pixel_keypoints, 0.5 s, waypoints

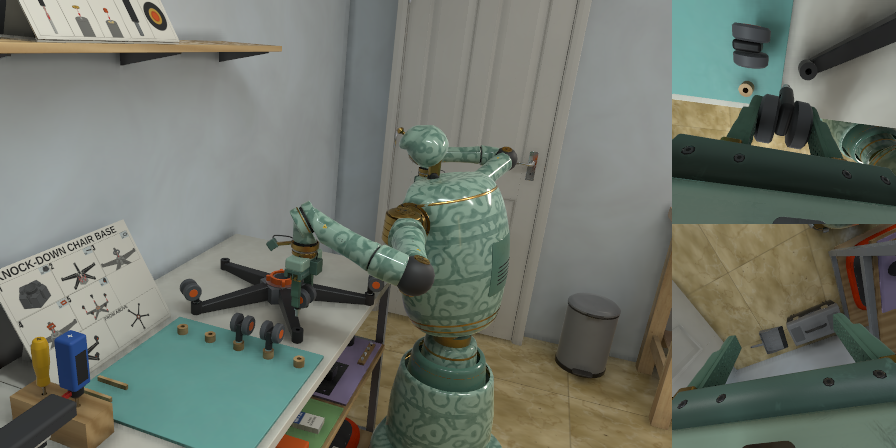R 353 -79 2250, -7 94 33, -53 25 -81, 110. L -87 186 1403, -8 94 32, 43 -26 87, 50. Base. Camera 791, 7 -94 -32

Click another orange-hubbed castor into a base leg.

R589427500 L466549523474610510453615536 B500500500
